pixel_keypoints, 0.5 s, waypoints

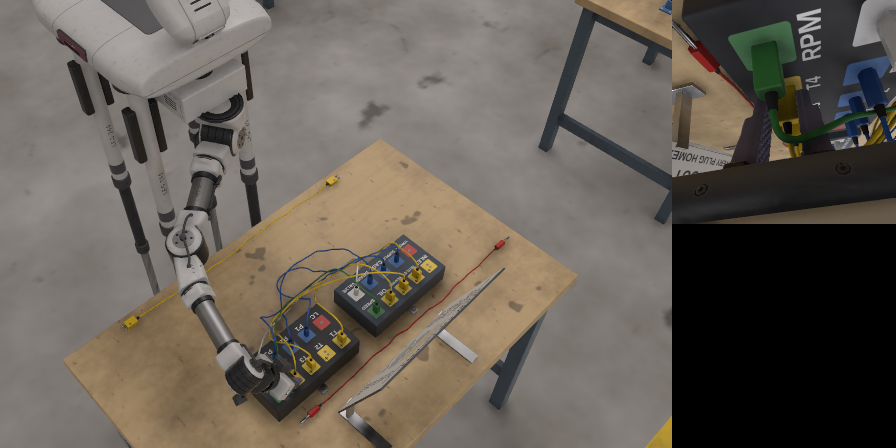R -105 371 1721, 41 21 89, -70 -56 45, 23. Base. Camera 1649, 1 -64 -77

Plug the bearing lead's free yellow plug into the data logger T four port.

R431725497463737495447714499 B500500500
